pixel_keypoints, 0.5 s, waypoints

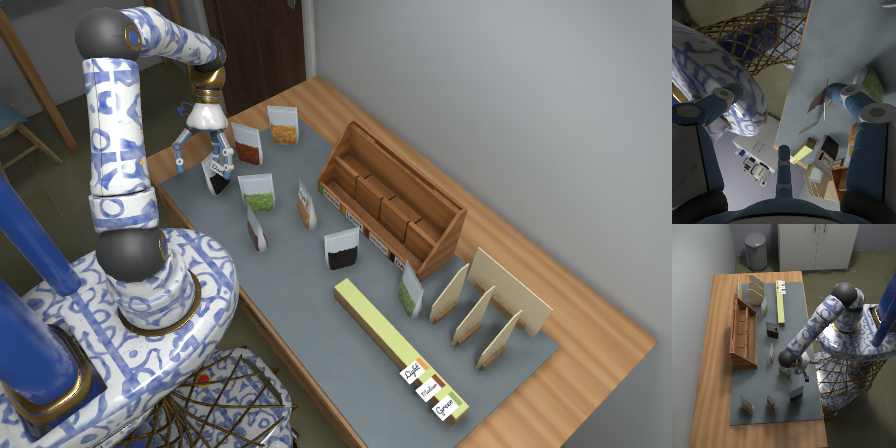R -300 -131 1197, -9 95 31, 90 -5 43, 106, tips 0 -58 147, 52 30 147, -56 33 147. Base. Camera 1078, 0 -61 -79

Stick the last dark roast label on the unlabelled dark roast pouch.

R372336501345414502397413499t500500500i500499500m505497500 B522531501
